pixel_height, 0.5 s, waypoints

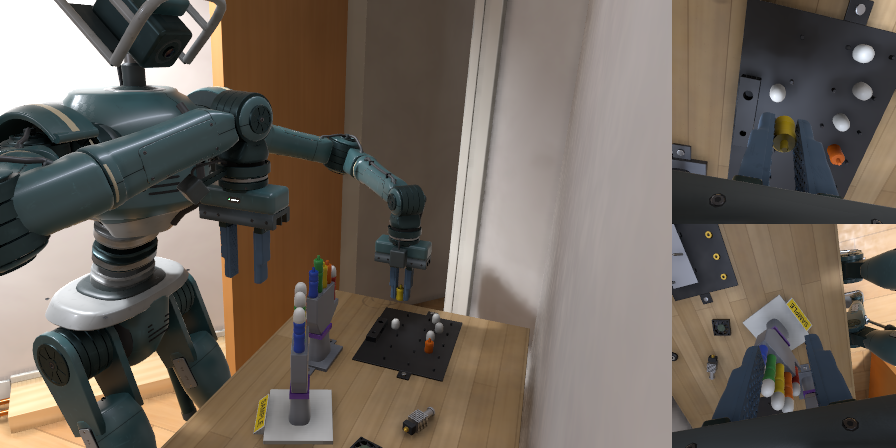R -116 295 663, 0 100 0, -93 0 38, 35. L 153 503 1029, 1 100 0, 92 -1 -39, 17. Base. Camera 596, 1 32 95, 100 -3 0

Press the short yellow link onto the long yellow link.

R245269301 L351254205500498500483 B500500500
